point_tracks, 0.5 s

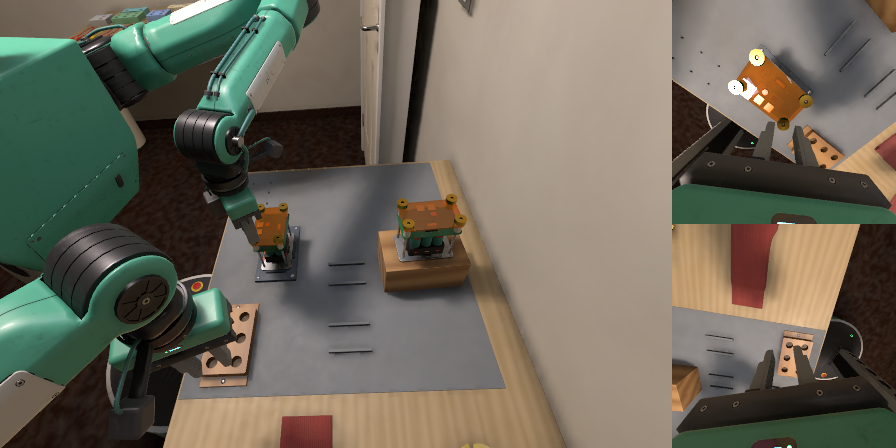R -164 179 414, 7 66 75, -94 31 -18, 28. L -165 14 608, 6 66 75, 51 63 -59, 27. Base. Camera 592, -7 -66 -75
0: (165.3, 321.4, 0.324)
1: (227.2, 353.6, 0.418)
2: (190.5, 367.6, 0.410)
10: (228.9, 183.0, 0.517)
11: (253.0, 238.2, 0.594)
12: (244.4, 222.3, 0.622)
base: (0.000, 0.000, 0.000)

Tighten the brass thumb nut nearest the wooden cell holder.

0: (165.4, 321.5, 0.324)
1: (227.3, 353.7, 0.418)
2: (190.5, 367.7, 0.410)
10: (232.4, 189.9, 0.532)
11: (254.3, 243.6, 0.607)
12: (247.6, 227.2, 0.636)
